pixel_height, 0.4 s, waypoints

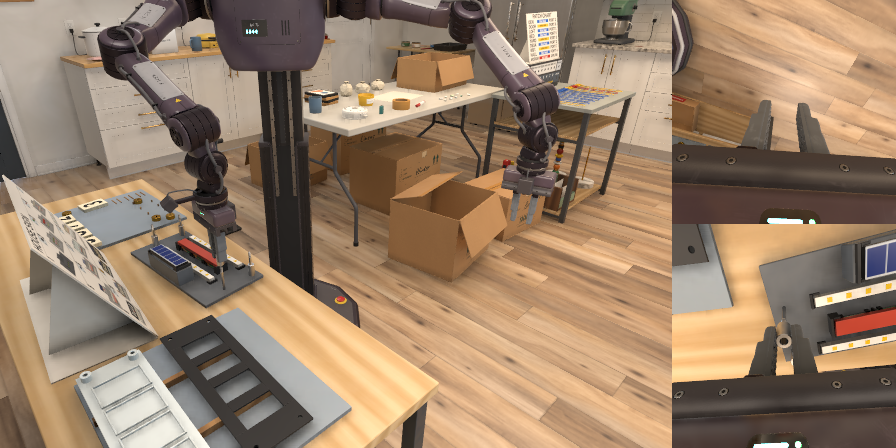R -263 513 864, 0 100 0, -64 0 77, 14. L 453 502 1010, 0 100 0, 85 0 -53, 26. Base. Camera 618, -1 46 89, 100 1 0

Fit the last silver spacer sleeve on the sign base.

R219258093500500500486 L521216116 B500500500
